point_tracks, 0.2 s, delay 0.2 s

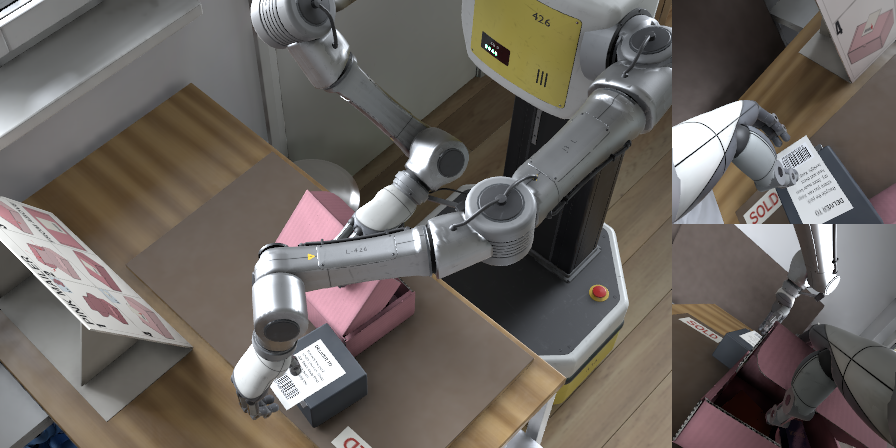R 41 76 1730, -34 77 55, -67 21 -71, 84, tips 10 1 134, 24 101 135, 7 101 136, -12 102 131. L -91 250 1632, 38 33 87, 74 -67 -6, 45, tips 14 -20 134, 25 -82 136, 7 -81 136, -12 -82 131. Base. Camera 1591, -4 -57 -82
0: (385.6, 213.3, 1.664)
1: (379.5, 261.1, 1.767)
2: (338.8, 276.1, 1.693)
3: (0.010, 0.001, 0.134)
4: (0.024, 0.101, 0.135)
5: (0.007, 0.101, 0.136)
6: (-0.012, 0.102, 0.131)
10: (243.4, 364.3, 1.528)
11: (292.7, 367.1, 1.630)
12: (262.5, 394.0, 1.634)
13: (0.014, -0.020, 0.134)
14: (0.025, -0.082, 0.136)
15: (0.007, -0.081, 0.136)
16: (-0.012, -0.082, 0.131)
base: (0.000, 0.000, 0.000)

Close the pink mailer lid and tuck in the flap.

0: (393.2, 197.3, 1.649)
1: (386.6, 246.9, 1.751)
2: (343.9, 259.1, 1.679)
4: (0.024, 0.100, 0.135)
5: (0.006, 0.101, 0.135)
6: (-0.012, 0.101, 0.131)
10: (243.1, 364.5, 1.528)
11: (292.5, 367.2, 1.630)
12: (262.3, 394.1, 1.634)
13: (0.013, -0.020, 0.134)
14: (0.025, -0.081, 0.136)
